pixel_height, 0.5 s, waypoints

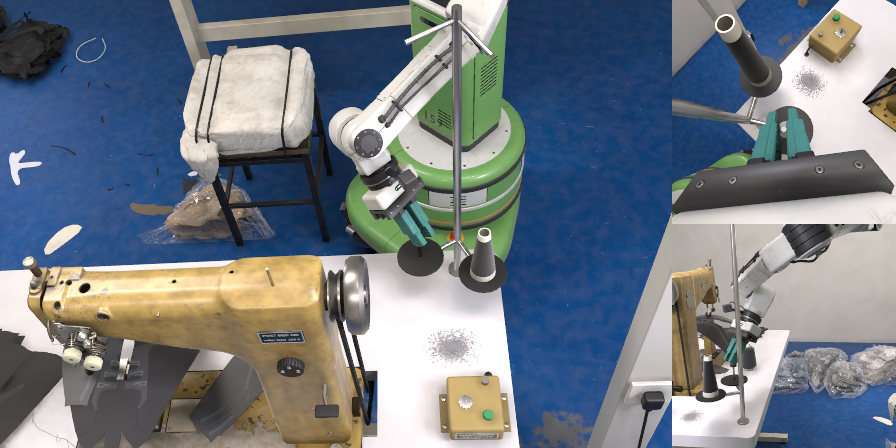R 14 1050 786, 44 81 -39, -66 0 -75, 13. Camera 1230, -10 78 61, 99 13 0

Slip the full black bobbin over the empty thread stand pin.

R421245147501502501500
